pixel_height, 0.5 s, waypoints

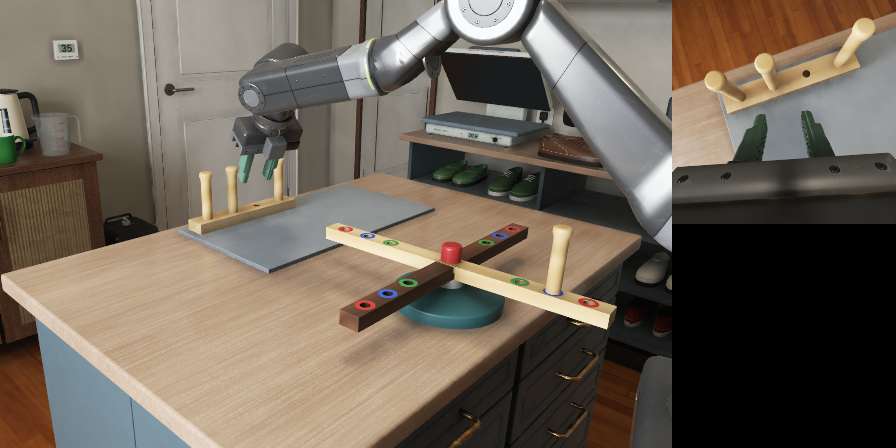R -140 276 1049, -28 85 44, 84 0 54, 38. Base. Camera 397, 1 33 94, 100 -3 0

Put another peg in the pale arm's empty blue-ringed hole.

R236173111500499501500 B500500500
